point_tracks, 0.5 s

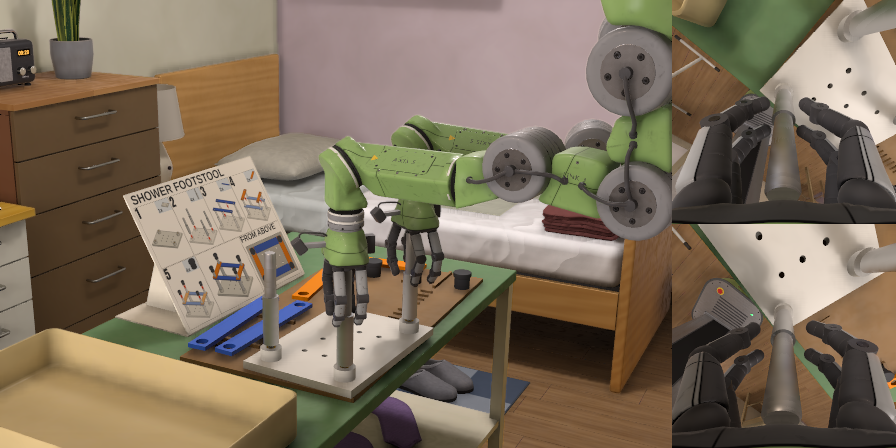R 146 91 1794, -1 96 28, -46 -26 85, 50, tips 18 -34 147, 18 33 146, -18 33 146, -18 -33 146. L 14 148 1590, -1 96 28, -22 -28 93, 31, tips 19 24 147, 18 -24 147, -18 -23 147, -18 24 147. Base. Camera 741, 1 -96 -29
0: (414.1, 210.2, 1.760)
1: (422.1, 276.9, 1.765)
2: (402.4, 265.8, 1.824)
3: (0.018, -0.034, 0.147)
4: (0.018, 0.033, 0.146)
5: (-0.018, 0.033, 0.146)
6: (-0.018, -0.033, 0.146)
10: (344.5, 243.2, 1.556)
11: (339.8, 305.9, 1.614)
12: (346.9, 317.1, 1.566)
13: (0.019, 0.024, 0.147)
14: (0.018, -0.024, 0.147)
15: (-0.018, -0.023, 0.147)
16: (-0.018, 0.024, 0.147)
base: (0.000, 0.000, 0.000)

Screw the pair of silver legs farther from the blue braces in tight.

0: (412.5, 211.5, 1.758)
1: (418.8, 277.4, 1.767)
2: (402.4, 268.0, 1.817)
3: (0.018, -0.026, 0.147)
4: (0.018, 0.026, 0.146)
5: (-0.018, 0.027, 0.146)
6: (-0.018, -0.027, 0.147)
10: (344.0, 243.6, 1.556)
11: (340.8, 307.6, 1.609)
12: (346.2, 316.2, 1.572)
13: (0.019, 0.017, 0.147)
14: (0.018, -0.016, 0.147)
15: (-0.018, -0.017, 0.147)
16: (-0.018, 0.017, 0.147)
